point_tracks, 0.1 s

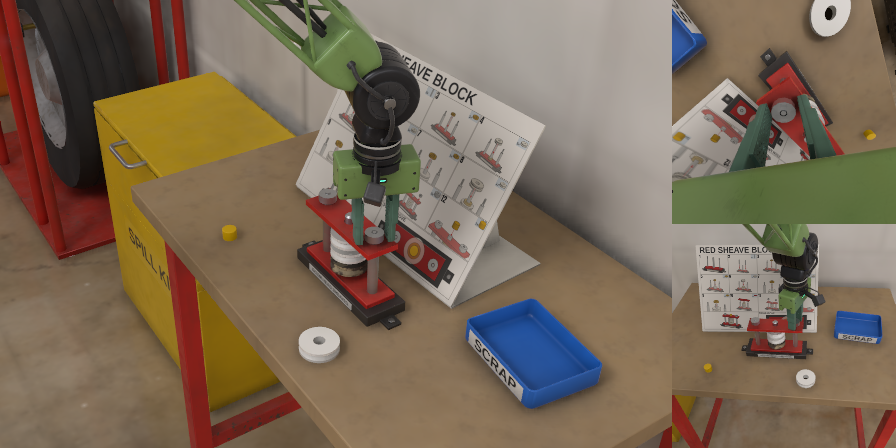R 54 22 1262, 0 82 57, -98 10 -15, 35. Base. Camera 857, 1 -82 -57
0: (375.4, 166.2, 1.193)
1: (391.6, 236.4, 1.266)
2: (354.0, 240.4, 1.257)
base: (0.000, 0.000, 0.000)

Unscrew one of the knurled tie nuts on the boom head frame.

0: (375.4, 166.2, 1.193)
1: (392.0, 240.4, 1.258)
2: (353.9, 236.4, 1.265)
